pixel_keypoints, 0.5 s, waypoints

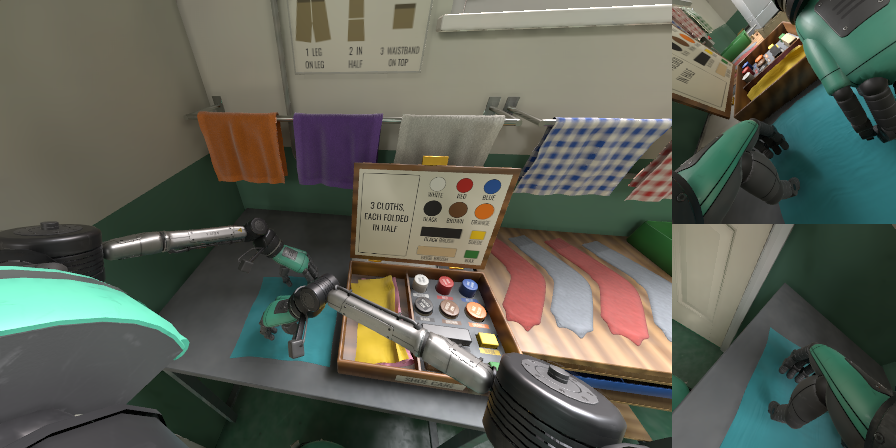R -133 282 564, 1 78 62, -98 -11 16, 44, tips 15 18 124, 21 77 126, 4 77 125, -13 77 122, -27 79 109. L -113 185 687, 3 79 62, -99 -5 12, 45, tips 15 -17 124, 21 -77 125, 4 -77 125, -12 -77 121, -28 -79 109. Base. Head 26 35. Camera 593, -2 -79 -62

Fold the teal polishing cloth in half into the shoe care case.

R437630513459671510433664512t500500500i500500500m500500500r500500500l500500500 L456549507449589507473591506t500500500i500500500m500500500r500500500l500500500 B500500500
